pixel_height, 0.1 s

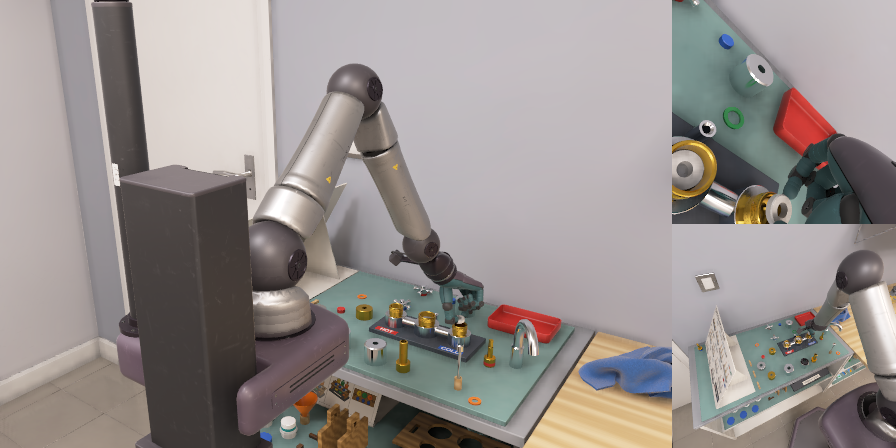R 274 646 1244, 16 97 -18, 71 1 70, 10, tips 17 28 106, 18 63 107, 6 44 67, -10 41 60, -22 41 55. Base. Camera 724, 0 32 95, 100 1 0

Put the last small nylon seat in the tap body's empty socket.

R461321078499500500499t499501500i500498499m500500500r500500500l500500500
